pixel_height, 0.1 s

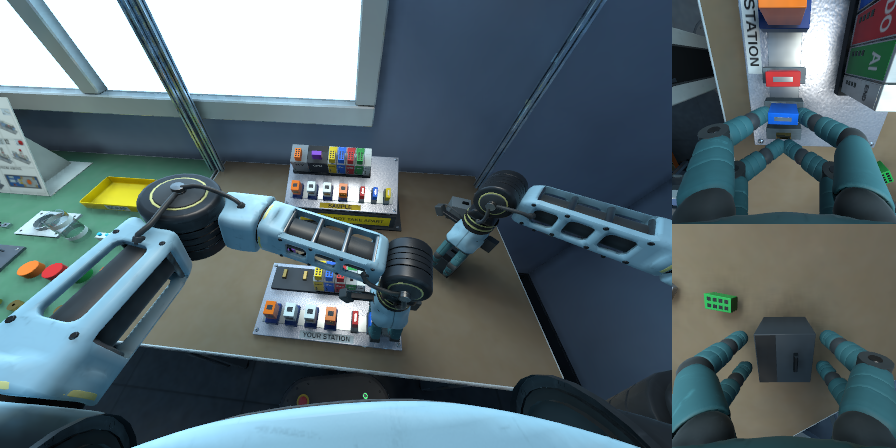R 294 502 292, 0 100 0, 77 0 63, 71, tips 19 -44 131, 19 44 131, -19 44 131, -19 -44 131. L 94 501 136, -1 100 -3, 10 3 99, 21, tips 18 18 130, 19 -19 131, -19 -5 126, -19 5 126. Base. Camera 550, 0 78 62, 100 0 0

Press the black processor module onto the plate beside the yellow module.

R450256045500500500501i500500500m500500500r500500500 L379320043500500499485t501474488i500540476m500522485r500479486 B500500500
